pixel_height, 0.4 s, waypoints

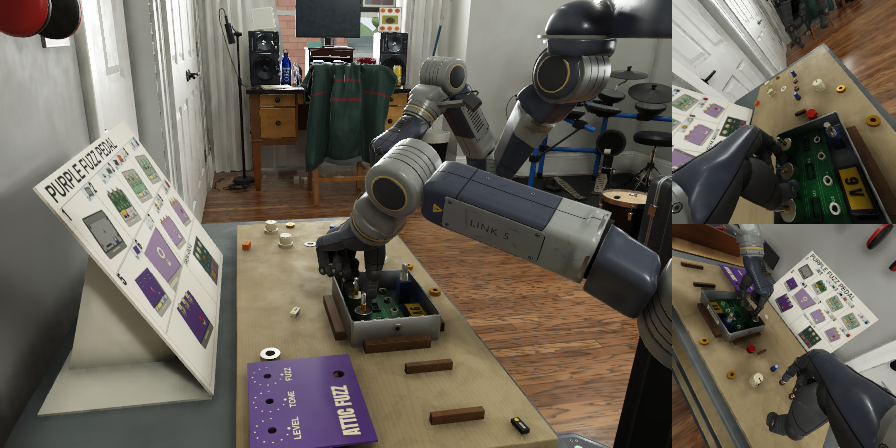R 113 272 928, -2 100 -2, -82 -2 -58, 31, tips 15 15 124, 15 79 125, 6 43 74, -10 40 66, -22 39 59. L 34 347 670, -1 100 4, 48 4 -88, 15, tips 16 -26 124, 16 -68 125, 6 -44 67, -10 -40 59, -22 -40 54. Base. Camera 405, 0 34 94, 100 -1 0

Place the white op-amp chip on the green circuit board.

R394191133500500500499t499500500m500500500r500500500l500500500 L355291060500500500501t499500500i500500500m500500505r500500505l501501504 B499500500
